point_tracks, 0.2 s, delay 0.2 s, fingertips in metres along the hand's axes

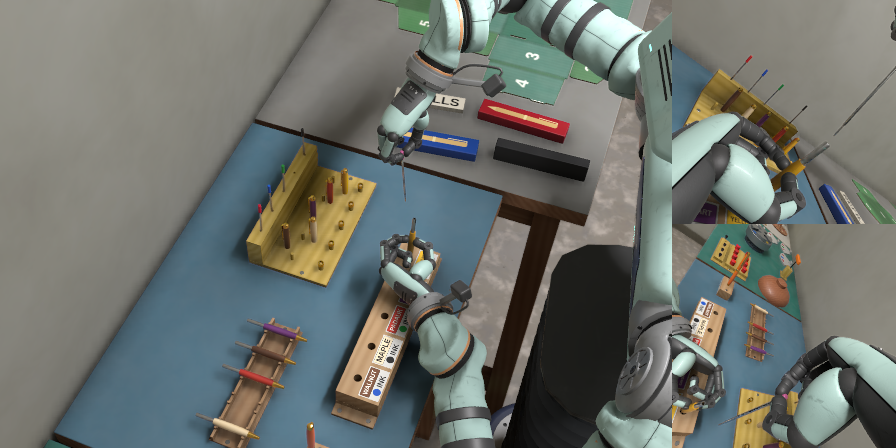R 88 -91 1235, 1 63 78, -79 48 -38, 0, tips 15 31 90, 16 44 92, 5 37 54. L 113 19 1331, 28 -75 60, 96 17 -23, 0, tips 14 -30 90, 16 -47 91, 6 -37 54. Base. Camera 1999, 0 -62 -78
0: (403.6, 92.6, 1.141)
1: (404.7, 153.8, 1.239)
2: (393.6, 160.4, 1.231)
3 thumb: (0.015, 0.031, 0.090)
4 index: (0.016, 0.044, 0.092)
5 middle: (0.005, 0.037, 0.054)
10: (391.4, 301.0, 1.260)
11: (417.6, 237.1, 1.329)
12: (404.5, 234.8, 1.334)
13 thumb: (0.014, -0.030, 0.090)
14 index: (0.016, -0.047, 0.091)
15 middle: (0.006, -0.037, 0.054)
base: (0.000, 0.000, 0.000)

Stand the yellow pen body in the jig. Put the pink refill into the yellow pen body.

0: (403.6, 92.6, 1.141)
1: (404.8, 153.7, 1.239)
2: (393.5, 160.5, 1.231)
3 thumb: (0.016, 0.035, 0.088)
4 index: (0.016, 0.041, 0.090)
5 middle: (0.005, 0.038, 0.055)
10: (389.4, 303.3, 1.264)
11: (415.8, 239.9, 1.334)
12: (402.7, 237.4, 1.339)
13 thumb: (0.015, -0.033, 0.088)
14 index: (0.016, -0.045, 0.090)
